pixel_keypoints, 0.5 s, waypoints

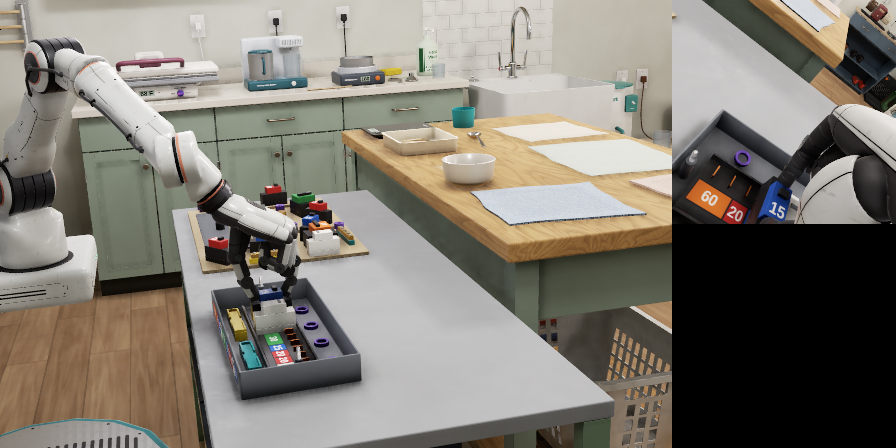R -119 116 1528, 6 95 29, 97 -13 22, 20, tips 22 38 176, 22 96 178, 9 63 89, -14 61 79, -31 59 72. Base. Camera 605, -5 -96 -27

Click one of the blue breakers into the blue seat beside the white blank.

R427505501426601502440598500t501515496i502486496m500499500r499500500l501500500 B500500500
